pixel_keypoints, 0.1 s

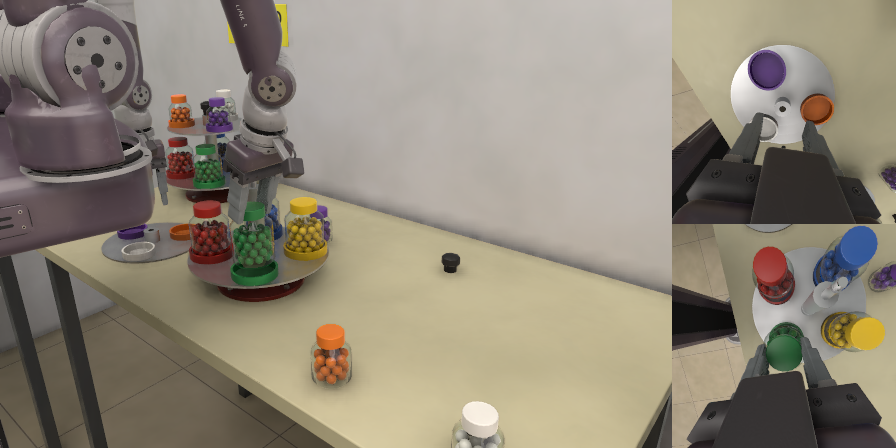R -138 -25 907, -23 79 57, 68 -30 67, 46. L -398 -50 1191, 2 92 39, 93 -16 33, 57. Base. Camera 493, -2 -93 -38

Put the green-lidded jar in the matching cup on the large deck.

R425379500401482504428468496 L303399509331474511294485506
